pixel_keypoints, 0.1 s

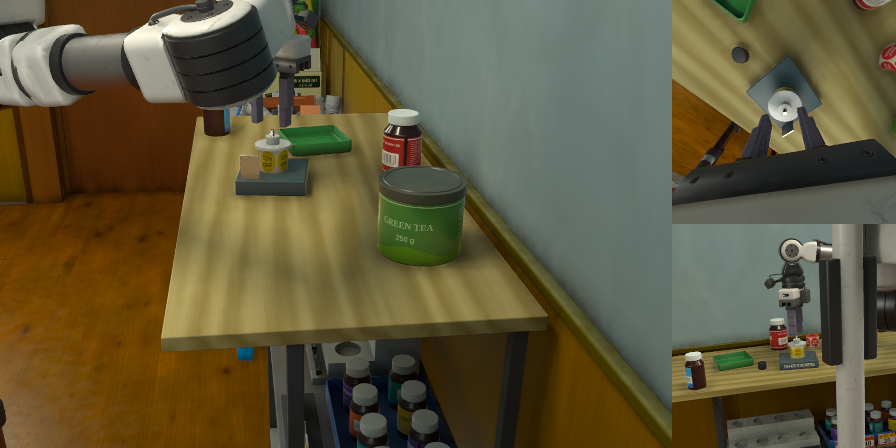R -97 -161 1121, -2 92 39, 90 18 -39, 37. Base. Camera 394, 1 -92 -39

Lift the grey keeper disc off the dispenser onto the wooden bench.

R433221501 B500500500
